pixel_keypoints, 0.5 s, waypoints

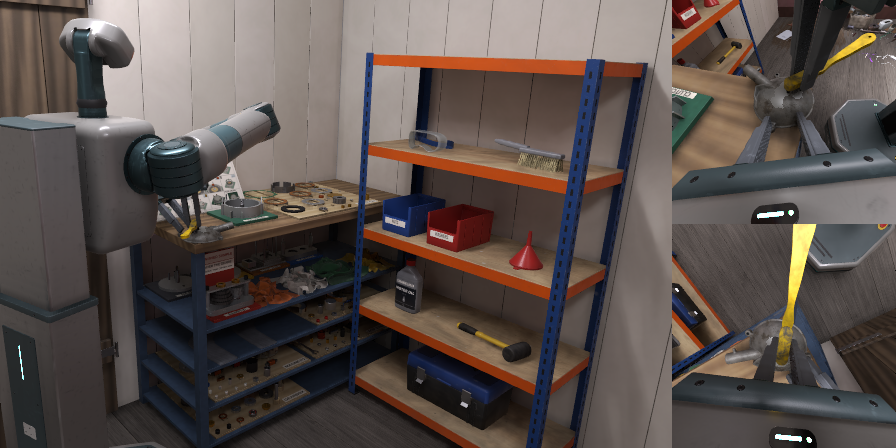R -476 -2 1907, 7 93 37, -99 9 -5, 21. L -525 8 1979, 66 75 -9, -38 23 -89, 47. Base. Camera 1470, 4 -96 -28

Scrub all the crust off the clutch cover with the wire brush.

R354446510363495511357496512 L328468500343509503354504498 B500500500
